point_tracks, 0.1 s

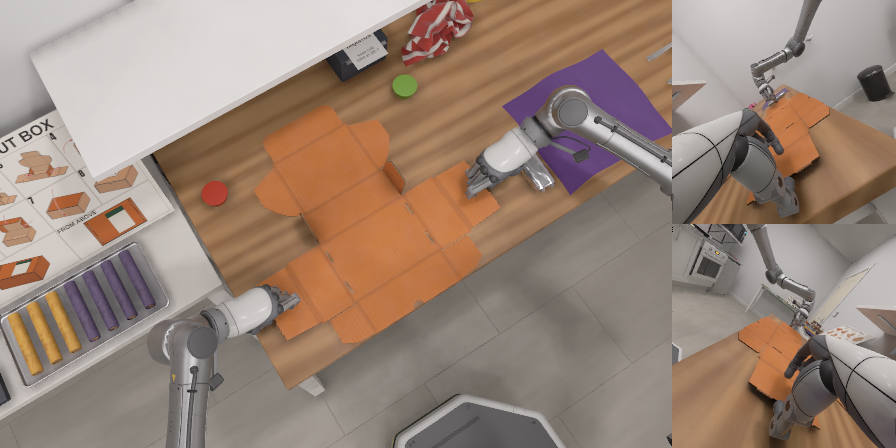R 298 -68 1195, -26 47 84, -81 37 -46, 22, tips 15 24 122, 17 78 123, 7 47 80, -11 44 71. L -107 173 1129, 32 14 94, -79 58 18, 22, tips 15 -24 122, 17 -77 124, 7 -47 80, -11 -43 71. Base. Camera 1136, -3 -32 -95
0: (509.8, 156.7, 1.094)
1: (486.8, 186.5, 1.204)
2: (472.7, 193.4, 1.185)
3: (0.015, 0.024, 0.122)
4: (0.017, 0.078, 0.123)
5: (0.007, 0.047, 0.080)
6: (-0.011, 0.044, 0.071)
10: (252.1, 312.5, 1.016)
11: (271.6, 318.0, 1.132)
12: (288.5, 305.9, 1.125)
13: (0.015, -0.024, 0.122)
14: (0.017, -0.077, 0.124)
15: (0.007, -0.047, 0.080)
16: (-0.011, -0.043, 0.071)
base: (0.000, 0.000, 0.000)

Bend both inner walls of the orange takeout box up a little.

0: (509.6, 156.8, 1.093)
1: (486.6, 186.6, 1.204)
2: (472.5, 193.5, 1.185)
6: (-0.010, 0.044, 0.071)
10: (254.8, 311.4, 1.016)
11: (274.1, 316.9, 1.133)
12: (290.8, 305.0, 1.125)
13: (0.015, -0.024, 0.123)
